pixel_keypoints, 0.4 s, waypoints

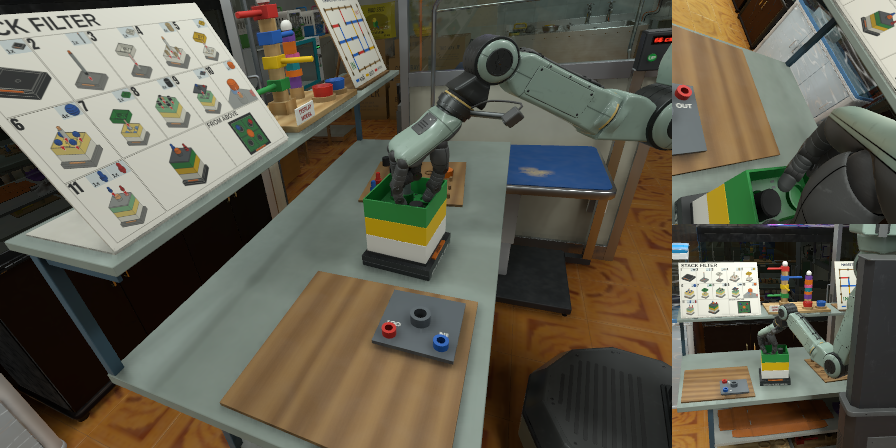R 152 -52 704, 7 77 64, -96 22 -16, 19, tips 19 30 148, 20 82 150, 8 54 76, -13 52 68. Base. Camera 494, -12 -86 -50

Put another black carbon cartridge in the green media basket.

R581330465585420469568425470t500500500i500499500m500500507r500497508 B500500500
